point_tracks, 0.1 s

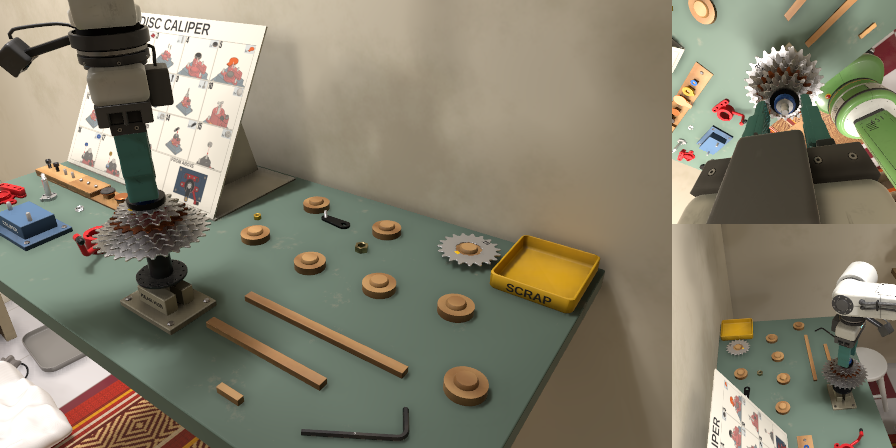R -205 -47 574, 3 88 48, 33 45 -83, 42. Base. Camera 395, -2 -88 -48
0: (115.0, 62.4, 0.516)
1: (139.3, 167.6, 0.600)
2: (141.3, 190.0, 0.548)
base: (0.000, 0.000, 0.000)

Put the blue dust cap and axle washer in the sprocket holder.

0: (116.6, 68.8, 0.519)
1: (141.1, 179.5, 0.586)
2: (141.8, 187.5, 0.568)
